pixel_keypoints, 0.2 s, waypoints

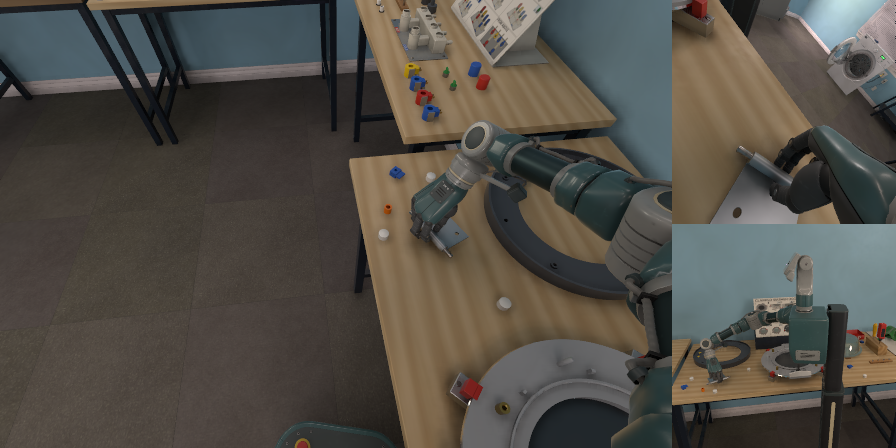R 213 17 745, 7 54 84, -86 47 -22, 18, tips 15 30 125, 24 63 126, 6 63 126, -10 41 66, -21 39 59. Base. Camera 1440, 0 -57 -82

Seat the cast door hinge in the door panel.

R603463503597508500589515505t500508499i500501499m500501499r500500500l500500500 B500500500
